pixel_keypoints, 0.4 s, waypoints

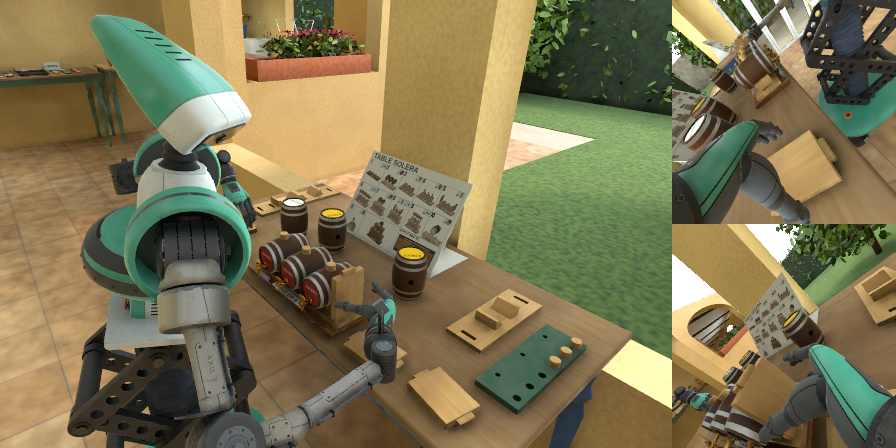R 53 171 1028, -61 -26 75, 79 -26 56, 96, tips 15 -12 123, 24 104 125, 6 106 126, -10 40 66, -22 40 59. L -352 -7 1512, -2 91 42, -63 -33 70, 96, tips 15 15 121, 21 -108 123, 4 -109 124, -13 -110 120, -28 -107 100. Base. Camera 712, 2 -90 -44

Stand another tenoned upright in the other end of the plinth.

R557638500t500500500i500502500m500500500r500500500l500500500 L397458508t500500501i500500500m500500500r500499500l500500500
